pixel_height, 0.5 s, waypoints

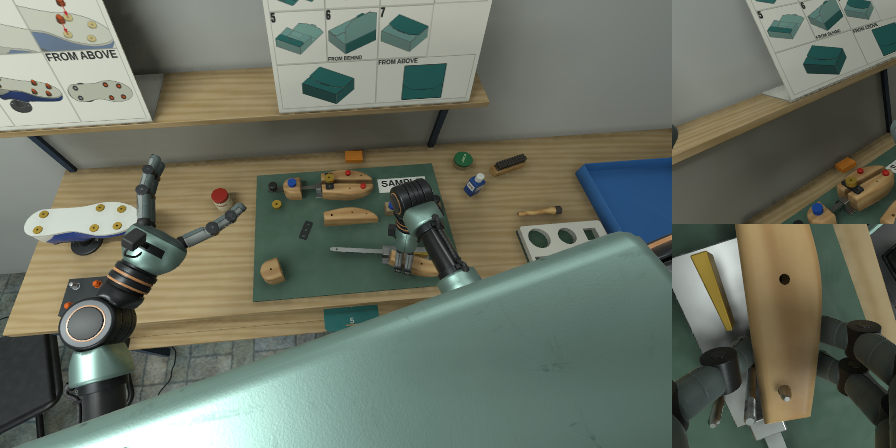R 182 781 308, 12 97 -19, -30 -15 -94, 30, tips 0 -24 145, 12 25 146, -12 22 146. L -229 436 296, 43 -10 90, 87 31 -38, 126, tips 0 75 145, 12 -74 147, -12 -74 147. Base. Camera 822, 0 88 47, 100 0 0

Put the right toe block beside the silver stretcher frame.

R404259040500500500508t500496500i500504500m500504500 L196188386
